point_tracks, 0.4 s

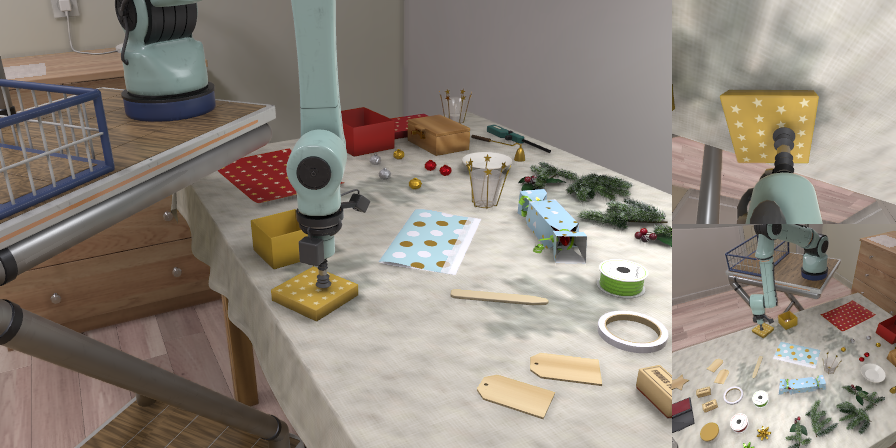R -19 93 1023, 4 90 42, 88 17 -44, 0. Camera 1290, -4 -91 -42
0: (318.9, 212.6, 0.972)
1: (316.9, 281.8, 1.027)
2: (328.2, 284.5, 1.018)

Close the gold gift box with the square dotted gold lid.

0: (318.6, 217.9, 0.975)
1: (316.7, 286.6, 1.031)
2: (328.0, 289.3, 1.022)
